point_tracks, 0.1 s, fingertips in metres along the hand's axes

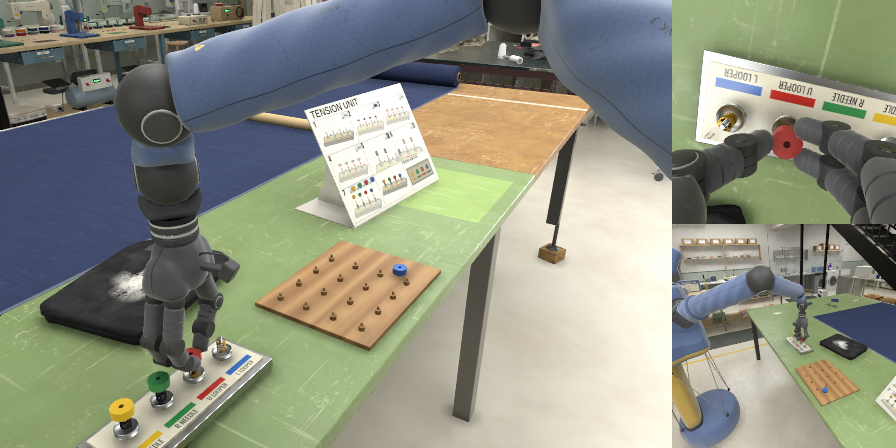R -205 177 775, 0 90 43, -38 40 -84, 17, tips 0 -20 176, 15 18 177, -15 20 178. Base. Camera 1422, 0 -90 -43
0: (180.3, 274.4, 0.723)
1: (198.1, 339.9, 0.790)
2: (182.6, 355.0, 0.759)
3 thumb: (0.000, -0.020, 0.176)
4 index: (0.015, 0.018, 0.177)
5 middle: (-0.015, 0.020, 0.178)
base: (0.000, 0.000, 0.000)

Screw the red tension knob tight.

0: (179.8, 275.1, 0.723)
1: (196.3, 344.8, 0.781)
2: (183.6, 351.4, 0.768)
3 thumb: (0.000, -0.006, 0.170)
4 index: (0.015, 0.008, 0.174)
5 middle: (-0.015, 0.009, 0.174)
